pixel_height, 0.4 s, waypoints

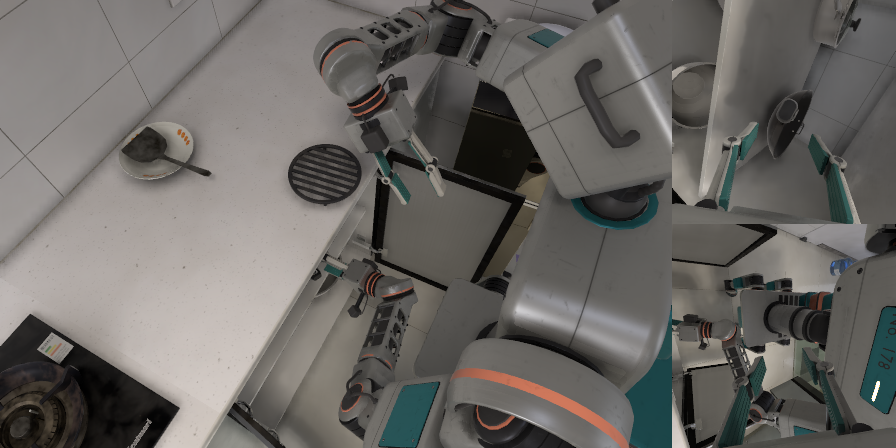R 133 693 487, 50 79 -35, 79 -58 -17, 60. L -69 1180 586, -74 40 55, -43 -90 8, 81. Camera 1333, -2 86 51, 100 3 0

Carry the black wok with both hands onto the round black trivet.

R405207630484523490500 L304259124485502534500
